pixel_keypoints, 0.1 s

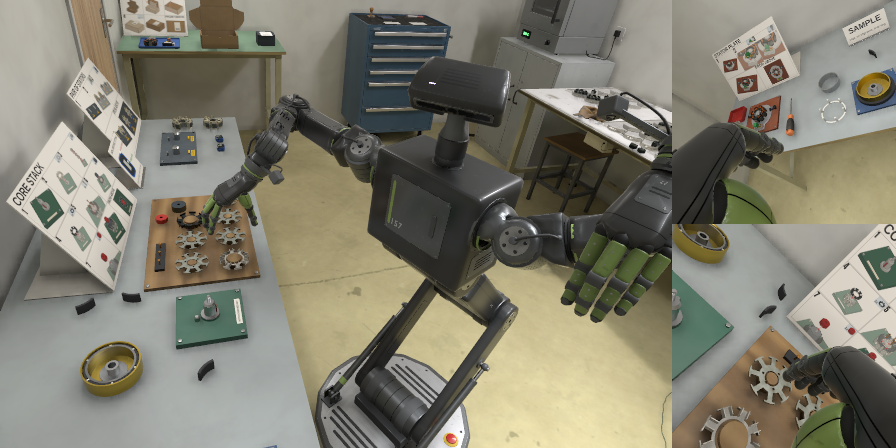R -259 3 1131, -8 82 56, -91 16 -38, 95, tips 15 -8 124, 21 102 125, 4 102 125, -12 102 122, -28 102 103. L 312 66 542, -7 82 56, 76 -32 57, 96, tips 15 12 123, 21 -106 124, 4 -106 125, -13 -107 122, -28 -104 102. Base. Camera 774, 7 -82 -56

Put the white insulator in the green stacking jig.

R396441496419498495376509496t500505500i500495500m500495500r500495500l500498501 L803451499777554500736610500 B500500500
